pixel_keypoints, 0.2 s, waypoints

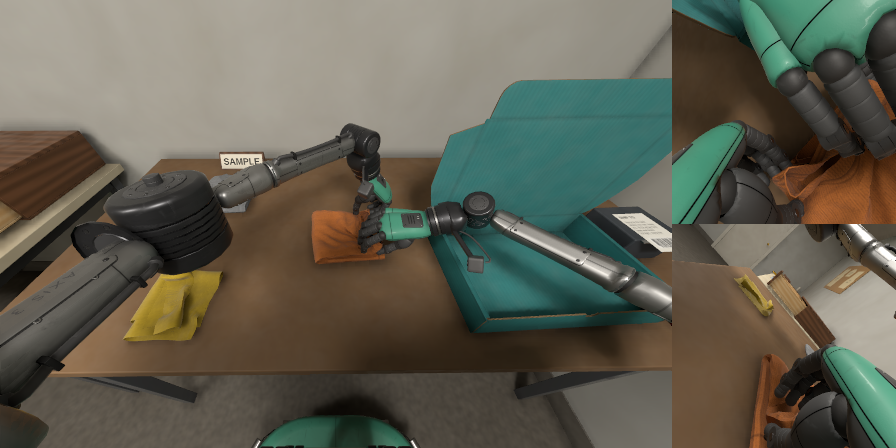R 86 58 520, -44 49 75, -90 -25 -36, 27, tips 15 26 124, 21 68 125, 4 68 125, -13 68 122, -27 70 109. L 77 -30 611, -35 51 78, -94 -19 -29, 27, tips 15 -26 124, 21 -68 125, 4 -67 125, -13 -68 122, -27 -70 109. Base. Head 0 35. Camera 451, 0 -70 -71

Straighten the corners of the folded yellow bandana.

R571497493546539495531534503t500500500i500500500r500499500l500499500 L551438495523480502535484495t500501500i500500500m500500500r500500500l500500501 B500500500 E498500
